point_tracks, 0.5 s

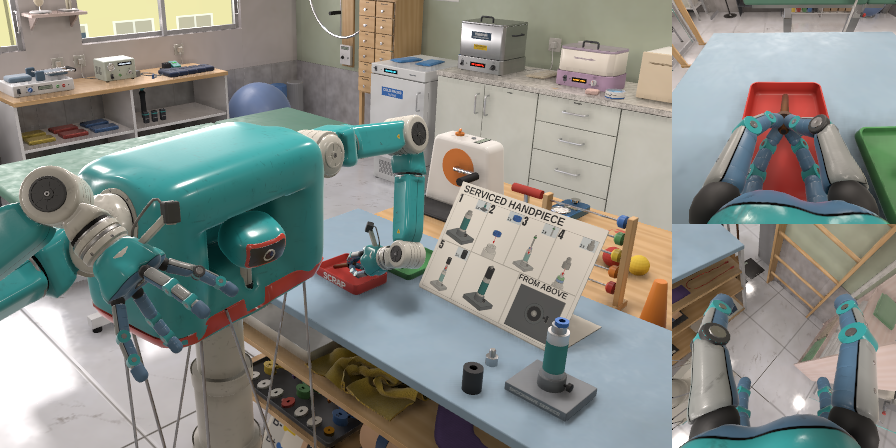R -173 121 795, 71 71 -2, -59 58 -56, 126, tips 0 -73 123, 72 0 123, 0 72 123, -72 0 123. L 50 106 1839, -58 15 80, 33 -86 39, 6, tips 0 9 123, 10 0 124, 0 -10 123, -10 0 123. Base. Camera 869, 0 -92 -39
0: (113.2, 254.1, 0.797)
1: (228.4, 287.8, 0.836)
2: (137.9, 371.4, 0.754)
3: (0.000, -0.073, 0.123)
4: (0.072, 0.000, 0.123)
5: (0.000, 0.072, 0.123)
6: (-0.072, 0.000, 0.123)
10: (381.8, 257.7, 1.742)
11: (355.2, 258.2, 1.844)
12: (352.1, 266.8, 1.834)
13: (0.000, 0.009, 0.123)
14: (0.010, 0.000, 0.124)
15: (0.000, -0.010, 0.123)
16: (-0.010, 0.000, 0.123)
base: (0.000, 0.000, 0.000)

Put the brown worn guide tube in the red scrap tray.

0: (113.3, 254.1, 0.797)
1: (228.5, 287.9, 0.836)
2: (138.0, 371.5, 0.754)
10: (381.9, 258.7, 1.743)
11: (354.7, 260.1, 1.843)
12: (352.3, 266.6, 1.836)
13: (0.000, 0.002, 0.120)
14: (-0.002, 0.000, 0.118)
15: (0.001, 0.001, 0.117)
16: (0.000, 0.000, 0.118)
